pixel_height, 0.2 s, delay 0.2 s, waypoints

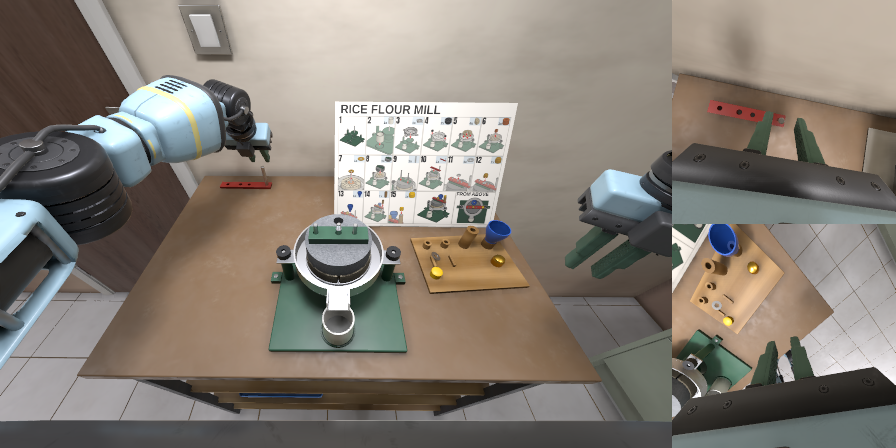R 344 276 185, 1 100 0, 85 -1 -53, 20. L -217 369 604, 1 88 48, 100 0 -2, 31. Base. Head 0 47. Camera 478, 0 73 68, 100 0 0

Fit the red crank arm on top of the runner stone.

R587262203500500500500 L259157106 B500500500 E500499
